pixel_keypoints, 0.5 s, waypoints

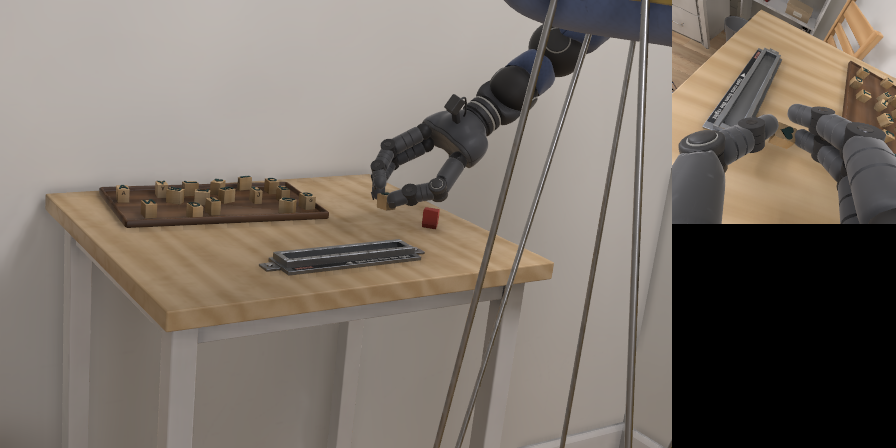R 83 -51 1539, -75 60 -27, -63 -53 57, 12, tips 0 -18 176, 15 13 176, -15 21 179. Base. Camera 1273, 9 -95 -29

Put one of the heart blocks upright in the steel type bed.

R627409455570485458562474455t500505498i500500500m500491497 B500500500
